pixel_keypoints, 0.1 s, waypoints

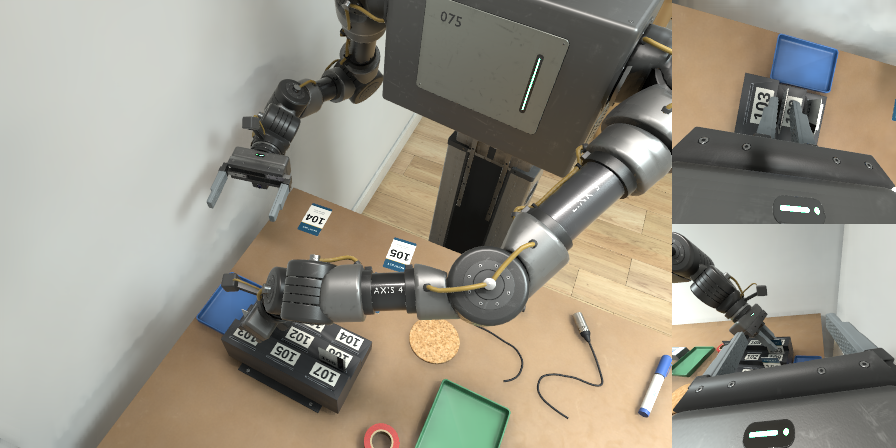R -173 -32 944, -26 82 -52, -97 -21 15, 110. L -153 175 957, -42 34 84, 47 -71 52, 18. Base. Camera 964, -3 -60 -80

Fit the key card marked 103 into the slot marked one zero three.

R428401500 L438618500421630495415644504 B501500500
